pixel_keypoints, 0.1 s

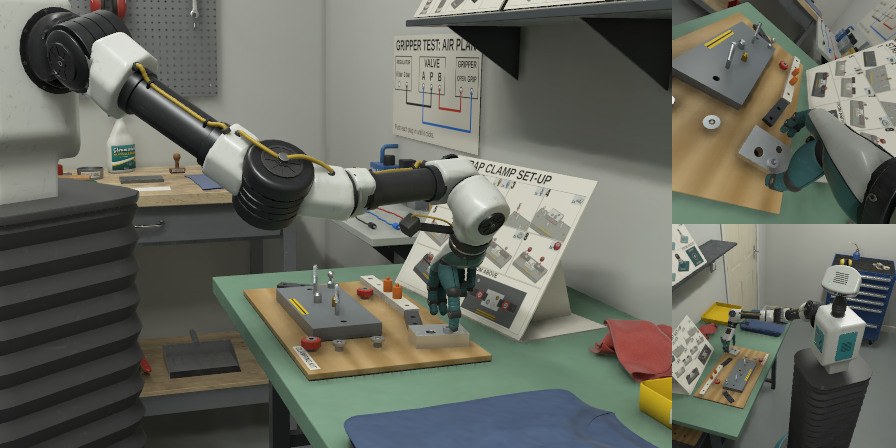R 179 148 1445, 0 98 19, -17 -19 97, 70, tips 15 4 124, 23 89 125, 7 89 125, -10 40 66, -21 39 60. Base. Camera 481, 0 -98 -19

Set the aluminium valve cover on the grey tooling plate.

R608539502613658503598635499t500505500i500495500m500495500r500500500l500500499 B500500500
